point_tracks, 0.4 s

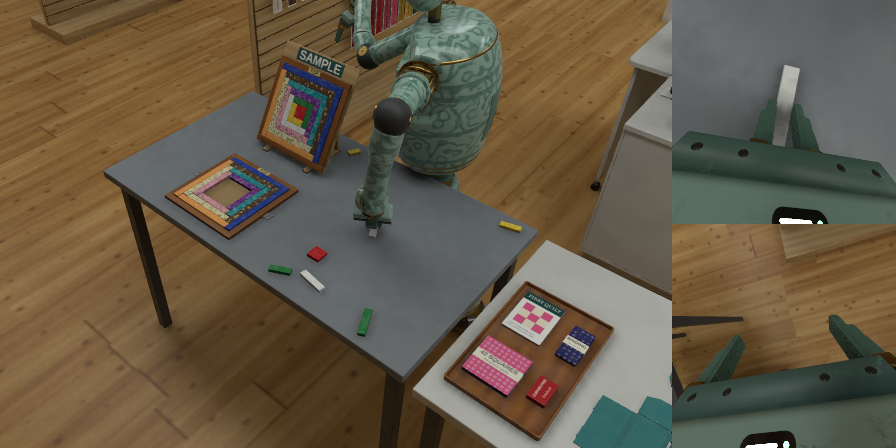R 48 -772 2584, -26 50 83, 69 -51 52, 110. L 117 -4 1930, 9 31 95, 98 13 -14, 20. Base. Camera 1313, 0 -74 -67
0: (355.1, 10.0, 2.485)
1: (335.8, 38.6, 2.550)
2: (357.5, 27.3, 2.618)
10: (372.0, 208.6, 1.816)
11: (380.0, 222.6, 1.927)
12: (366.8, 221.0, 1.932)
base: (0.000, 0.000, 0.000)

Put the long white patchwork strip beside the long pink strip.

10: (367.5, 196.2, 1.801)
11: (373.4, 210.6, 1.913)
12: (363.1, 209.7, 1.916)
